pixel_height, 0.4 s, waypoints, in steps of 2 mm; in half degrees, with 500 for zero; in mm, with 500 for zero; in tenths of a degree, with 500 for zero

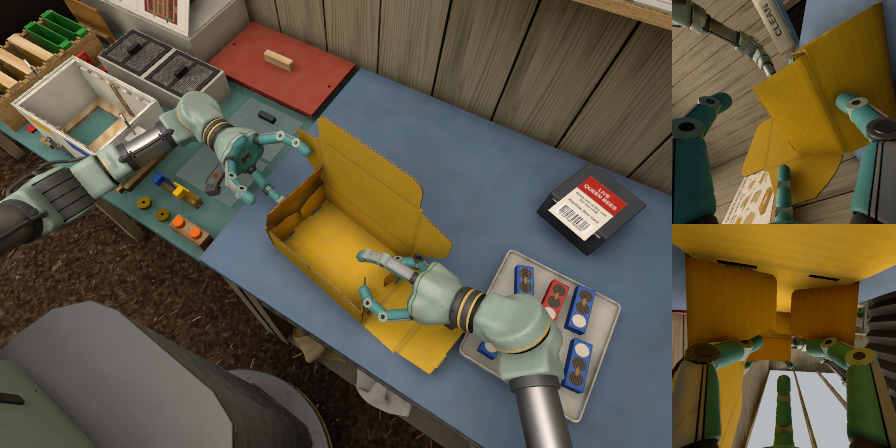R 30 641 248, -76 39 51, -64 -41 -65, 59, tips 0 -35 145, 25 23 145, -38 21 146. L -126 597 394, 73 0 -68, 0 100 0, 127, tips 0 72 146, 62 -36 147, -62 -36 147. Base. Camera 1524, -5 88 47, 100 5 0

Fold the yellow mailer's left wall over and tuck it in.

R373274435498500502512t500491501i514499501m500500500 L283190456500500500438t500471501i466520500m535520500 B500500500
